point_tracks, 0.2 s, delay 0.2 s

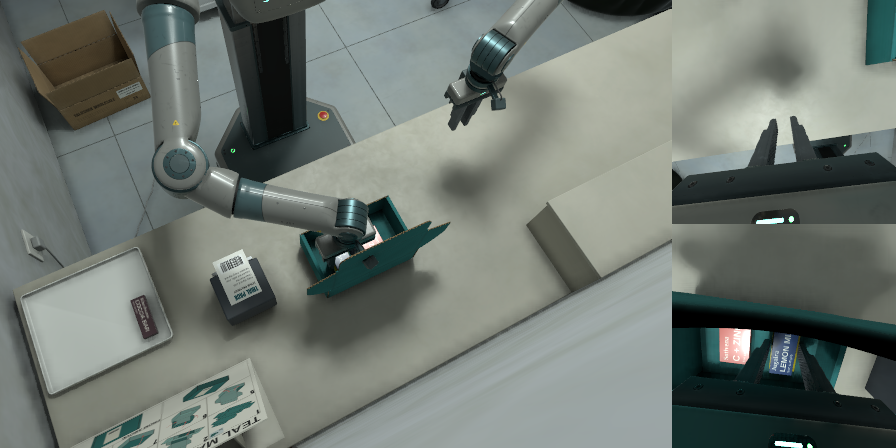R 14 85 1265, -5 36 93, -90 39 -20, 51. L 310 -257 1285, -5 36 93, -90 39 -20, 24. Base. Camera 2084, 5 -36 -93
0: (344.0, 241.1, 1.154)
1: (353.5, 251.3, 1.272)
2: (327.9, 262.9, 1.258)
10: (471.9, 92.4, 1.174)
11: (450.2, 124.0, 1.281)
12: (465.2, 117.9, 1.290)
base: (0.000, 0.000, 0.000)

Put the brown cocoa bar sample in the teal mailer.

0: (335.8, 231.5, 1.071)
1: (346.9, 243.3, 1.190)
2: (319.5, 255.6, 1.176)
10: (471.9, 92.5, 1.174)
11: (450.3, 124.1, 1.281)
12: (465.3, 117.9, 1.290)
